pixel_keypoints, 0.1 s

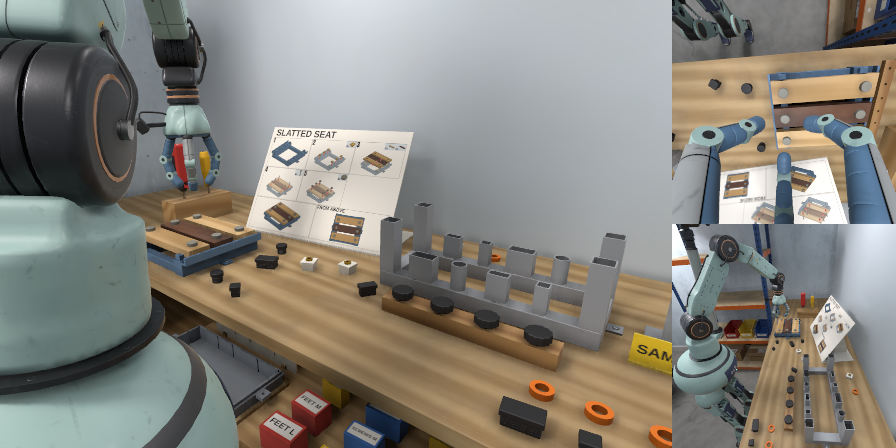R -291 -88 834, 2 95 30, -29 -28 91, 50, tips 0 -33 146, 29 17 147, -29 17 147. Base. Camera 354, -2 -95 -30

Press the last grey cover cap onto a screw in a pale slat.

done
